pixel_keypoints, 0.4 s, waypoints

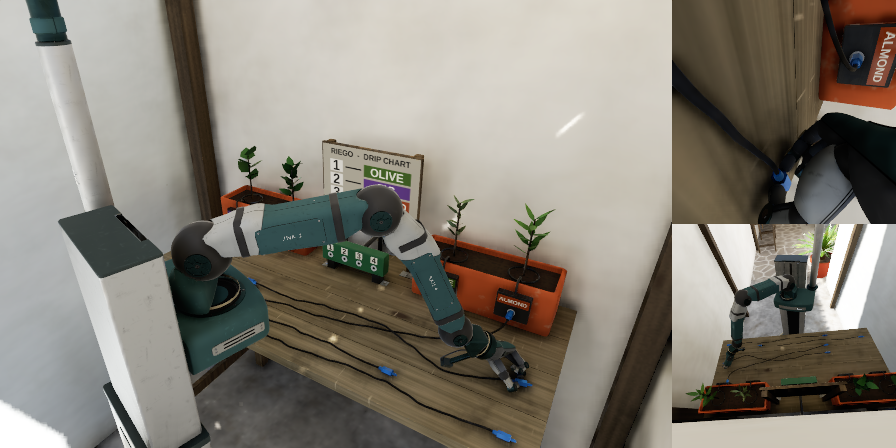R 443 380 1083, 55 82 -14, 62 -29 72, 10, tips 17 25 106, 19 57 108, 6 44 74. Base. Camera 847, -1 -89 -46

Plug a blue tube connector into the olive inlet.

R654674500682742503685735498t500506499i500495497m500500499 B500500500
